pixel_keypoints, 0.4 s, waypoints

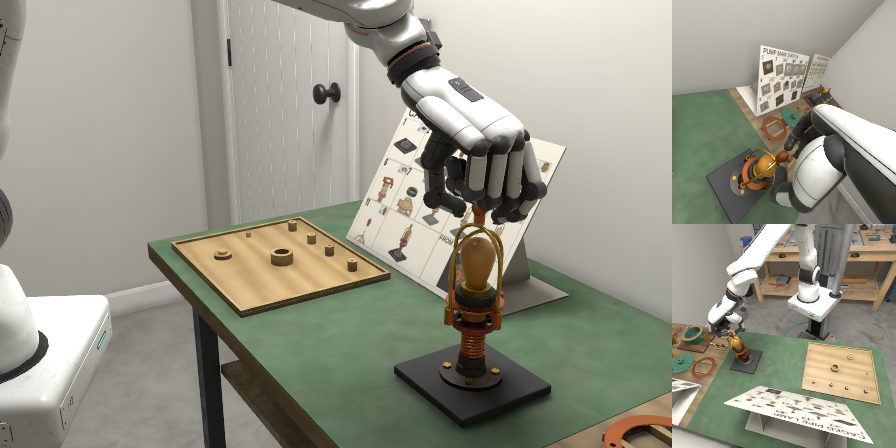R 174 -2 914, 2 94 34, 82 18 -54, 17, tips 24 39 154, 24 94 156, 9 62 104, -14 58 90, -30 56 83. Camera 554, -1 -94 -35

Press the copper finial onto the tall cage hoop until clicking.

R644350499627489498651495500t500500500i500500500m500500500r500499504l501500501
